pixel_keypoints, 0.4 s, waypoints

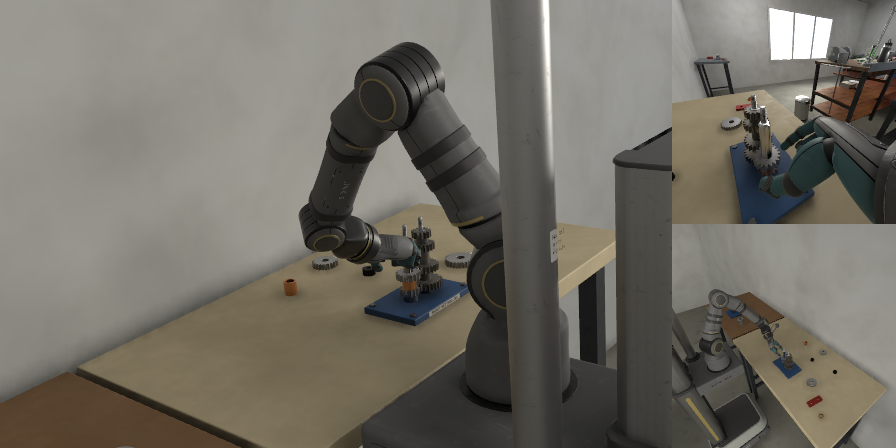R 101 70 1477, 9 47 88, 99 -10 -5, 29, tips 13 10 105, 12 67 105, 5 38 54. Base. Camera 624, -11 -94 -31

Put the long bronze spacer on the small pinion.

R501519567468566554495554569t499497500i500505500m500499508 B500500500
